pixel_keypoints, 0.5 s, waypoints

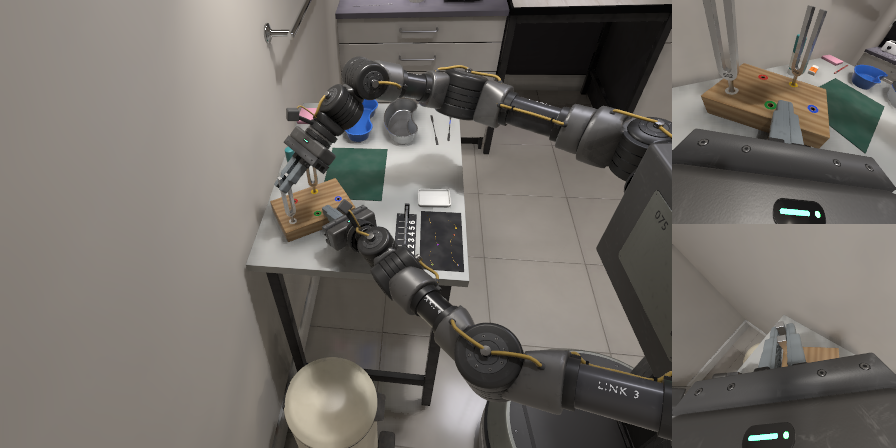R -115 -85 991, -61 78 12, -60 -55 58, 9. L -18 -30 1075, -52 -40 76, 83 -45 33, 0. Camera 804, -8 -69 -72

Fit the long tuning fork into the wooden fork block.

R479345467448416469443410464 L519511502495478502488483502
